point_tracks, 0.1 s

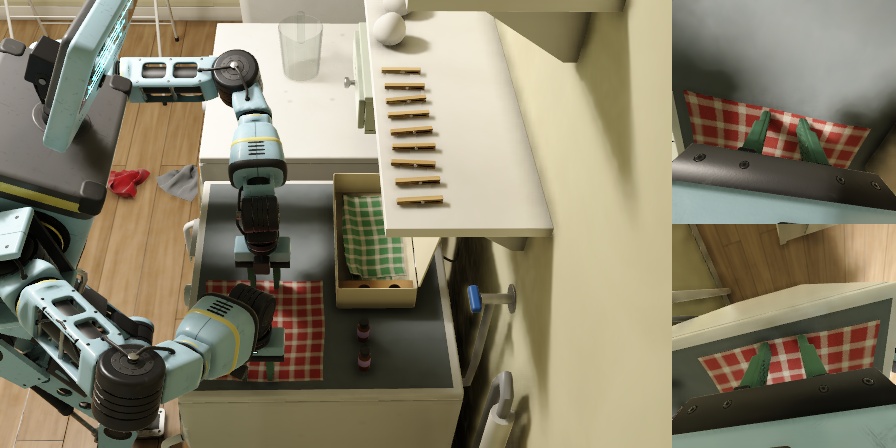R -152 289 1571, -1 69 72, -100 -1 -1, 38. L -151 123 1727, -2 68 73, 100 1 2, 38. Base. Camera 1359, 2 -69 -73
0: (252.5, 335.9, 1.484)
1: (271.4, 372.5, 1.572)
2: (241.2, 372.3, 1.571)
10: (261.4, 243.4, 1.640)
11: (277.6, 281.2, 1.728)
12: (250.3, 280.8, 1.727)
base: (0.000, 0.000, 0.000)

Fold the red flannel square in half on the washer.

0: (252.4, 336.9, 1.487)
1: (269.1, 373.4, 1.574)
2: (243.2, 373.2, 1.573)
10: (261.5, 244.4, 1.642)
11: (276.1, 282.1, 1.730)
12: (251.9, 281.8, 1.729)
